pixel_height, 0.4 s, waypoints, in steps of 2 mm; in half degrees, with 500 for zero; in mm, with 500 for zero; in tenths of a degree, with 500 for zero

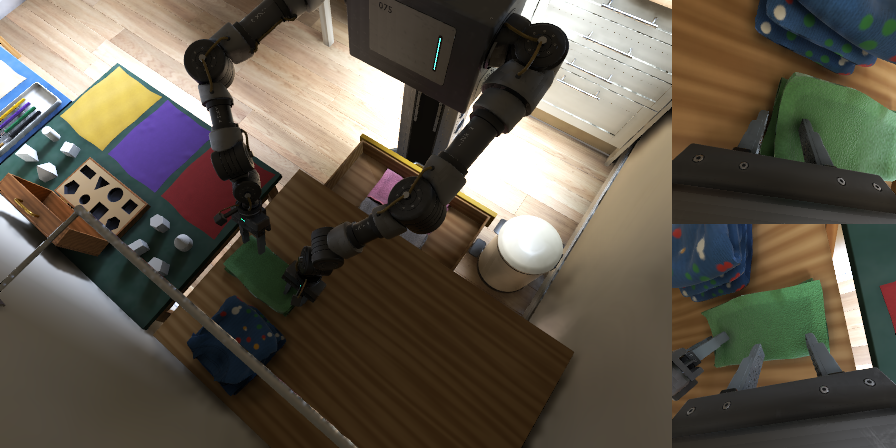R -325 1086 381, -11 88 -46, -78 21 59, 58. L -210 1148 240, -42 88 -24, -78 -21 59, 44. Base. Camera 1949, -7 93 37, 100 8 0

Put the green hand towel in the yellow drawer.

R253243431 L292294400503500504492 B500500500
